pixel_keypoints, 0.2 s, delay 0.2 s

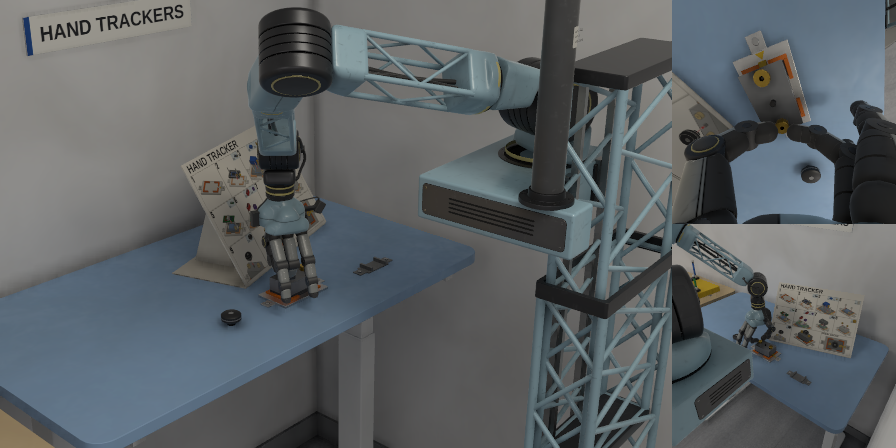R -115 106 2090, 0 93 38, 42 34 -84, 10, tips 0 -20 159, 30 95 177, 0 14 161, -30 95 176. Base. Camera 1791, 0 -93 -38

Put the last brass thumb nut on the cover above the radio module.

R444496501445571499447576503t500516491i500500500m500475483r500500500
